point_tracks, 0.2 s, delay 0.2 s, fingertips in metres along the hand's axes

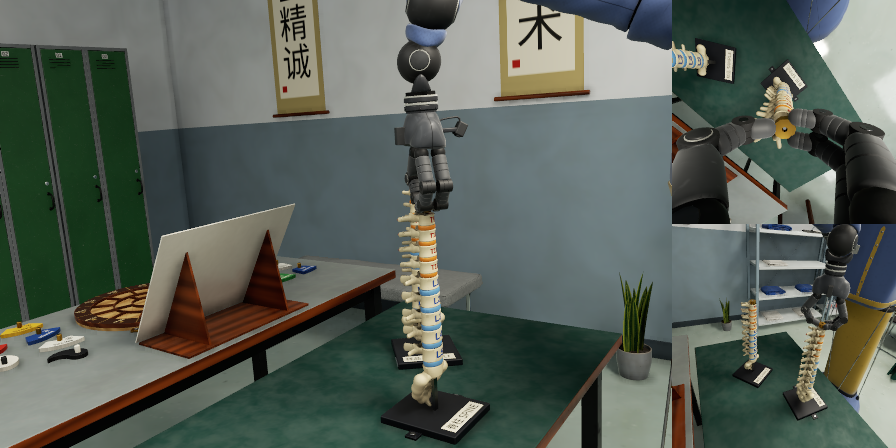R 164 -26 1123, 7 98 18, 17 16 -97, 13, tips 0 -21 158, 15 14 160, -15 15 160. Base. Camera 596, -7 -98 -18
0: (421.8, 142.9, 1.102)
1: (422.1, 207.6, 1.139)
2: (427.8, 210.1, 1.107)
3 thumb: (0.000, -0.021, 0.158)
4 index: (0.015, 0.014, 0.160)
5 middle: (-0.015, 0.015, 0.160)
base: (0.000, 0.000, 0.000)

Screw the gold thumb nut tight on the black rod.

0: (422.8, 143.3, 1.101)
1: (428.8, 208.3, 1.131)
2: (423.7, 210.2, 1.115)
3 thumb: (0.000, -0.013, 0.155)
4 index: (0.015, 0.009, 0.156)
5 middle: (-0.015, 0.010, 0.157)
